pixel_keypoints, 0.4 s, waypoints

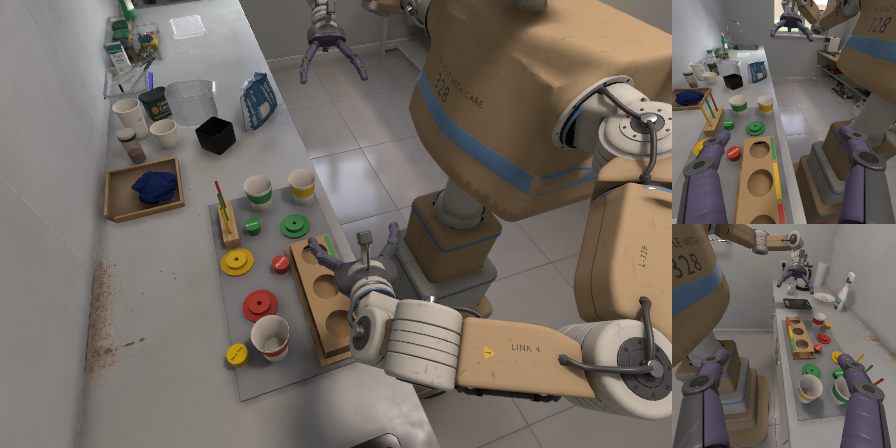R -5 -346 856, 16 96 -25, -98 12 -17, 126, tips 0 -72 146, 0 72 147. L 31 21 636, -12 -50 86, 98 -18 3, 126, tips 0 72 146, 0 -72 147. Base. Camera 1614, 0 -64 -77

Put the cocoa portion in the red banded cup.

R475220486498298523461271452t500516500i500486500 L528556503538522535481494489t500484500i500521500 B500500500
